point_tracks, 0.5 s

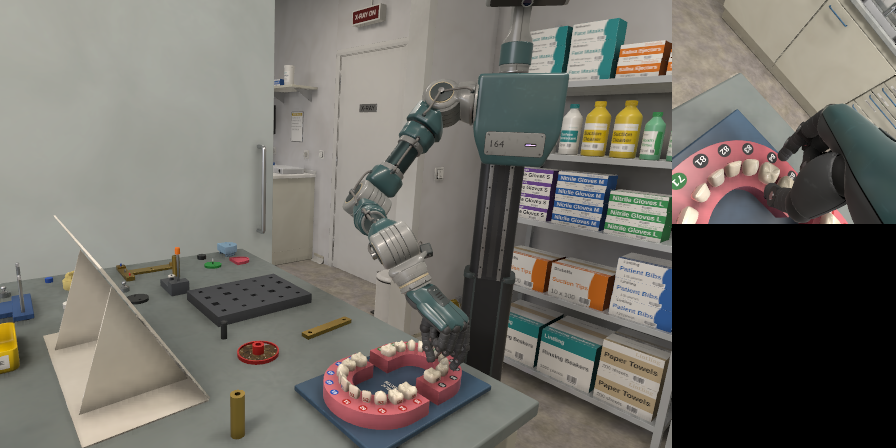R 191 243 768, -4 98 20, 80 15 -58, 15, tips 15 26 124, 15 68 126, 7 45 65, -10 42 57, -22 41 52. Base. Camera 459, 4 -98 -21
0: (447.6, 294.8, 0.744)
1: (432.3, 354.8, 0.778)
2: (450.9, 361.3, 0.757)
3: (0.015, 0.026, 0.124)
4: (0.015, 0.068, 0.126)
5: (0.007, 0.045, 0.065)
6: (-0.010, 0.042, 0.057)
7: (-0.022, 0.041, 0.052)
base: (0.000, 0.000, 0.000)

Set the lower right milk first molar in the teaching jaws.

0: (426.2, 253.1, 0.682)
1: (409.2, 320.8, 0.713)
2: (430.8, 325.4, 0.700)
3: (0.015, 0.025, 0.124)
5: (0.006, 0.045, 0.072)
6: (-0.010, 0.040, 0.066)
7: (-0.021, 0.039, 0.059)
